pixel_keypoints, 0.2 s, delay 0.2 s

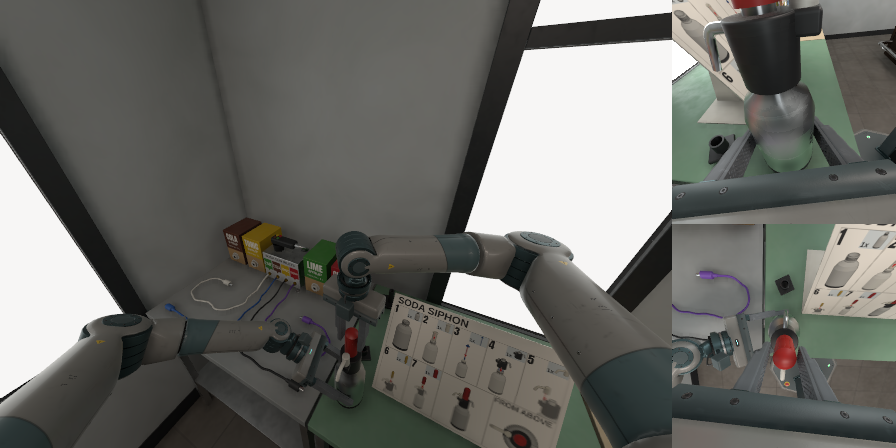R 37 283 551, 0 87 49, 84 26 -47, 44. L 44 459 648, 83 55 4, -26 47 -84, 85. Base. Camera 775, 0 -87 -49

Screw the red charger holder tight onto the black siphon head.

R516619499503678449526662549 L480702499510762506518711493 B500500500
